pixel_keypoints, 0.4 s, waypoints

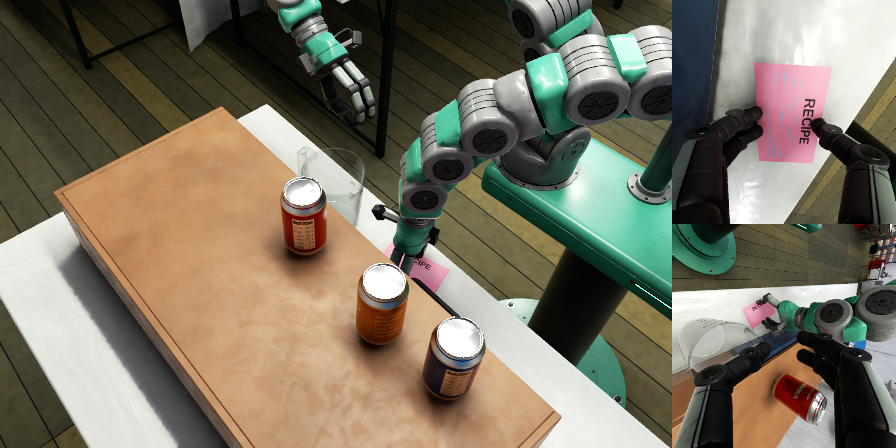R 36 -186 1059, 49 86 14, 41 -9 -91, 28, tips 0 -23 146, 12 22 147, -12 22 147. L 138 79 1156, 0 62 78, 55 -66 52, 53, tips 0 39 146, 12 -31 147, -12 -31 147. Camera 973, 0 -62 -78

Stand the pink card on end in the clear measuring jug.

R485245500513343502527332497t500500499i500500500m500500500 L581487482582532481567564487t500494499i500506499m500506499
